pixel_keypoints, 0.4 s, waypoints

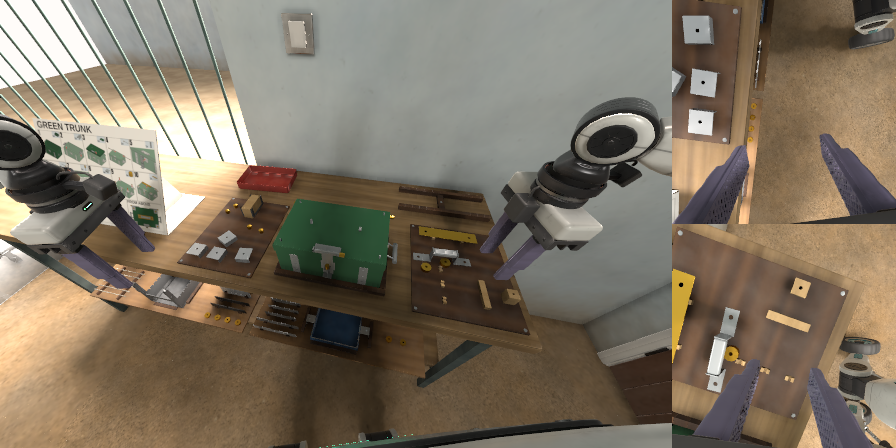R 317 73 445, 0 69 72, -2 72 -69, 52. L -407 80 452, 0 70 71, 7 71 -70, 76. Base. Head -6 46. Camera 1321, 0 -70 -72

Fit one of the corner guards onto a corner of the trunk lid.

R696489500649532500666577500 L252495500 B511500489
